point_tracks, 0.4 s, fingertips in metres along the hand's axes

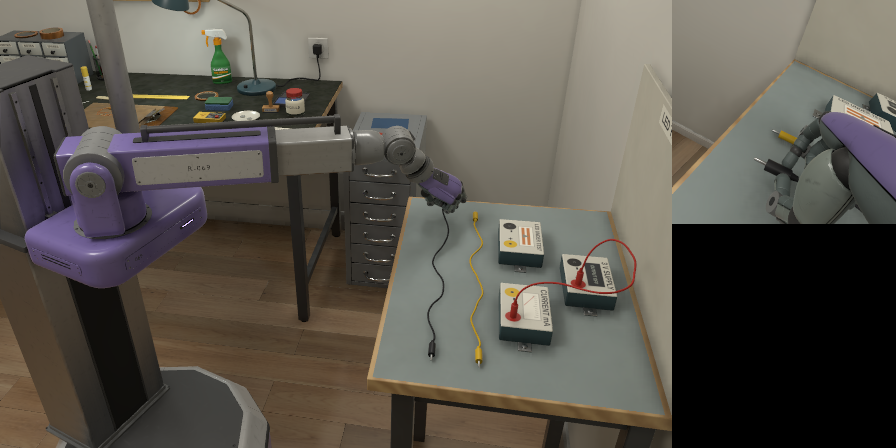R 255 -38 1501, 6 65 76, 98 11 -16, 0, tips 18 37 104, 19 58 104, 7 32 74, -8 28 68, -17 30 59. Base. Camera 800, -3 -85 -53
0: (446.9, 170.9, 1.409)
1: (438.7, 206.4, 1.502)
2: (447.2, 207.2, 1.499)
3 thumb: (0.018, 0.037, 0.104)
4 index: (0.019, 0.058, 0.104)
5 middle: (0.007, 0.032, 0.074)
6 ring: (-0.008, 0.028, 0.068)
7 little: (-0.017, 0.030, 0.059)
base: (0.000, 0.000, 0.000)

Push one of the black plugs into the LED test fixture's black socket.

0: (447.2, 168.9, 1.406)
1: (438.9, 204.6, 1.499)
2: (447.4, 205.5, 1.496)
3 thumb: (0.018, 0.039, 0.102)
4 index: (0.020, 0.054, 0.102)
5 middle: (0.007, 0.032, 0.072)
6 ring: (-0.008, 0.029, 0.065)
7 little: (-0.016, 0.031, 0.058)
